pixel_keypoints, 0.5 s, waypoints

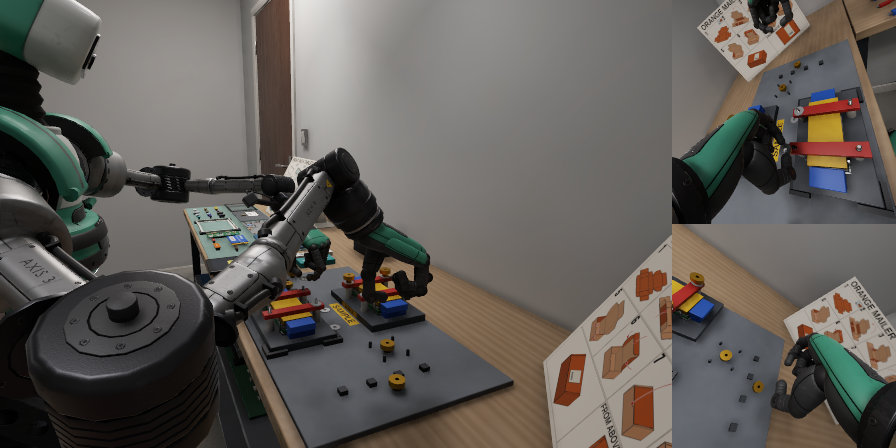R 89 119 602, 1 97 23, 97 -6 24, 13, tips 17 27 106, 18 67 108, 6 44 74, -10 41 66, -21 39 59. L -67 121 871, -6 99 14, -80 -13 59, 7, tips 18 -30 107, 18 -61 109, 7 -44 67, -10 -41 60, -22 -40 54. Base. Camera 400, 1 -97 -23

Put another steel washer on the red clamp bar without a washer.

R561501501550619501568615500t500500500i500500501m500500500r500500499l500500500 L470507489464589486470592491t500497498i501505498m500500500r500500500l500500500 B500500500
